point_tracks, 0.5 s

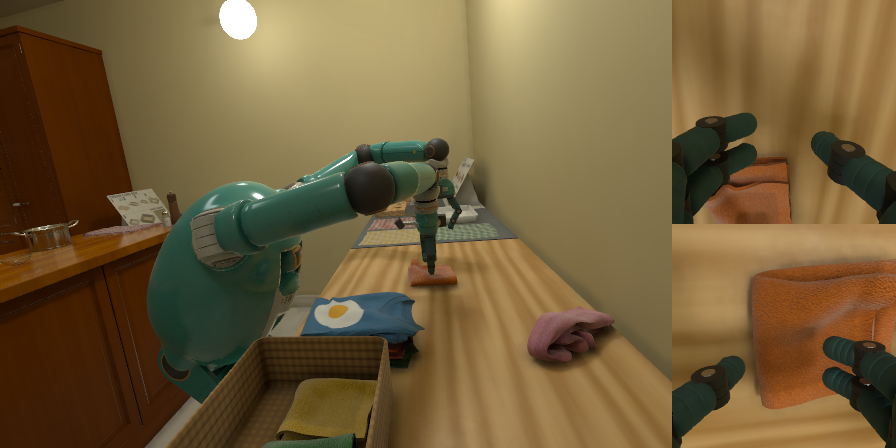R 253 103 971, 15 93 33, 17 -35 92, 52, tips 0 -35 145, 12 34 146, -12 34 146. L 334 4 1146, 12 98 18, 97 -7 -25, 36, tips 0 27 145, 12 -26 147, -12 -26 147. Base. Camera 1156, -12 -98 -18
0: (426.2, 219.4, 0.932)
1: (430.3, 267.5, 0.939)
2: (428.4, 255.5, 1.004)
3: (0.000, -0.035, 0.145)
4: (0.012, 0.034, 0.146)
5: (-0.012, 0.034, 0.146)
10: (438.3, 186.5, 1.124)
11: (449.9, 223.6, 1.139)
12: (431.6, 224.8, 1.153)
13: (0.000, 0.027, 0.145)
14: (0.012, -0.026, 0.147)
15: (-0.012, -0.026, 0.147)
base: (0.000, 0.000, 0.000)

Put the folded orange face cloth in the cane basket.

0: (428.6, 233.0, 0.934)
1: (432.7, 280.7, 0.942)
2: (430.7, 267.5, 1.008)
3: (0.000, -0.035, 0.146)
10: (438.3, 186.5, 1.124)
11: (449.9, 223.6, 1.139)
12: (431.7, 224.8, 1.153)
15: (-0.012, -0.027, 0.147)
